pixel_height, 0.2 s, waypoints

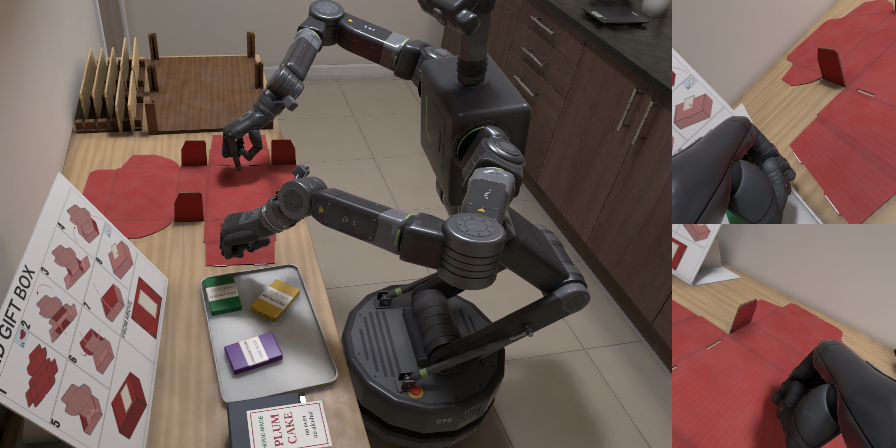R -174 807 1182, -4 94 -35, -93 -17 -34, 0, tips 21 44 80, 17 48 124, 6 44 74, -10 40 66, -22 39 60. L -132 805 872, -10 99 8, 99 11 -11, 0, tips 21 -44 80, 17 -48 124, 6 -44 74, -10 -40 66, -22 -39 60. Base. Camera 853, 5 63 77, 100 -7 0

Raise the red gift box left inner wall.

R239172027500499500500t500500500i500500500m500500500r500500500l500500501 L241260027500500500500t501500500i500500500m500500500r500500500l500500501 B500500500
